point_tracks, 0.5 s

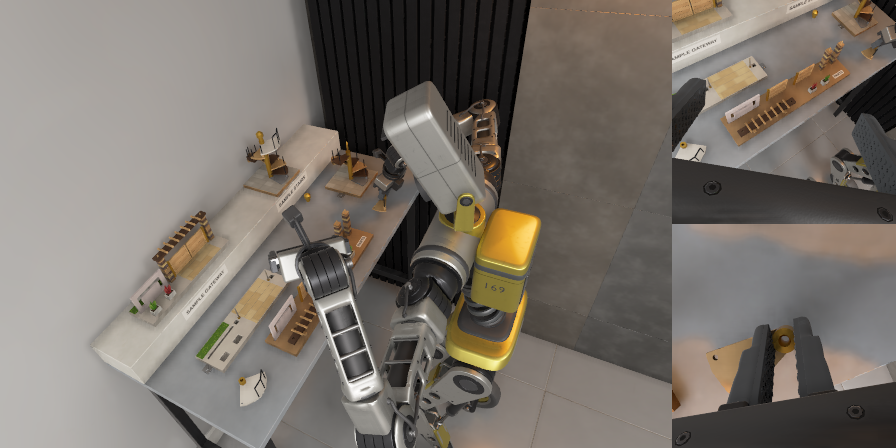R 164 -102 1639, -14 52 84, 67 -58 46, 16. L -58 47 887, -19 -11 97, 96 -24 16, 110. Base. Camera 1153, -12 -71 -70
0: (390.8, 172.1, 1.537)
1: (379.3, 196.2, 1.630)
2: (385.8, 190.5, 1.647)
10: (313.8, 260.1, 0.770)
11: (337.3, 239.3, 0.898)
12: (270.0, 256.9, 0.876)
base: (0.000, 0.000, 0.000)

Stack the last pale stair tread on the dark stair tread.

0: (376.3, 139.7, 1.519)
1: (366.8, 165.3, 1.614)
2: (370.3, 162.1, 1.624)
